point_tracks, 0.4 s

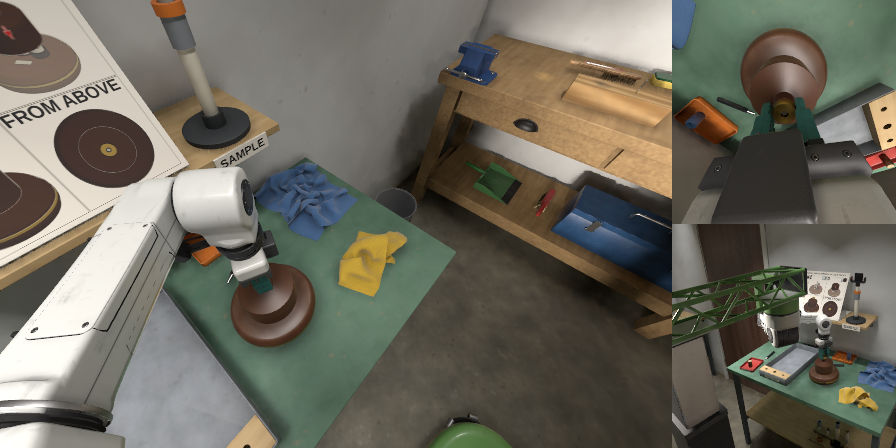R -143 103 507, 1 59 80, 41 73 -54, 32. Base. Head -40 53. Camera 631, 0 -60 -80
0: (242.3, 243.2, 0.410)
1: (256.9, 265.4, 0.521)
2: (264.0, 288.4, 0.492)
base: (0.000, 0.000, 0.000)
head: (-0.699, 0.931)

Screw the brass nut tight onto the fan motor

0: (242.1, 243.5, 0.409)
1: (259.1, 268.7, 0.516)
2: (260.2, 285.4, 0.495)
